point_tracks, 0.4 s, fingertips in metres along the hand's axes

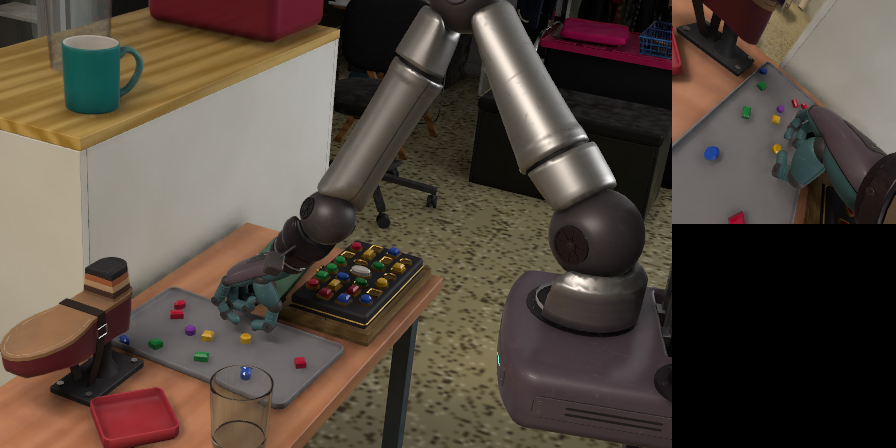R -135 156 1513, -7 91 41, -90 -24 37, 10, tips 17 29 106, 18 65 108, 6 43 74, -10 40 66, -22 39 60. Camera 1584, 8 -91 -41
0: (248.0, 255.4, 1.463)
1: (253.5, 330.1, 1.507)
2: (236.2, 324.6, 1.518)
3 thumb: (0.017, 0.029, 0.106)
4 index: (0.018, 0.065, 0.108)
5 middle: (0.006, 0.043, 0.074)
6 ring: (-0.010, 0.040, 0.066)
7 little: (-0.022, 0.039, 0.060)

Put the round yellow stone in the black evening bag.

0: (247.5, 265.5, 1.470)
1: (253.0, 339.6, 1.514)
2: (235.9, 334.0, 1.525)
4 index: (0.017, 0.064, 0.107)
7 little: (-0.021, 0.039, 0.060)
